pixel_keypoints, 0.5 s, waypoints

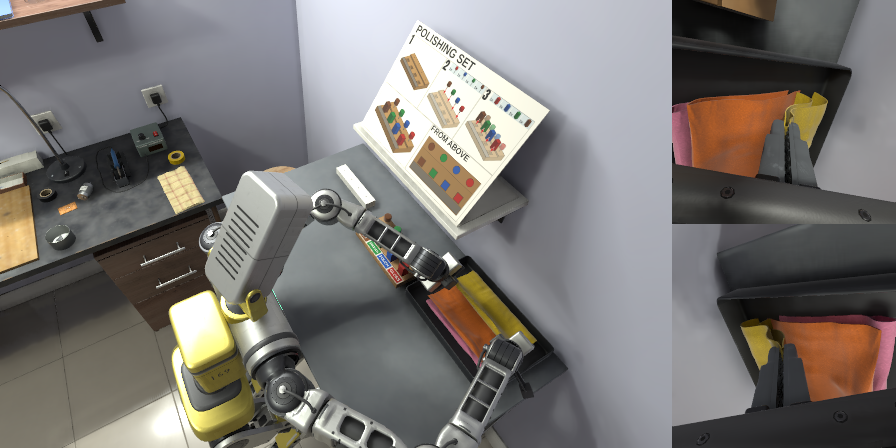R 450 324 1060, 46 20 87, -71 67 22, 2. L 335 163 1191, 54 32 78, 71 -67 -22, 2. Base. Camera 1881, -1 -63 -78

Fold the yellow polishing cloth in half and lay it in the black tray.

R663698505668694508658704506 L595574504610589507602600505 B500500500
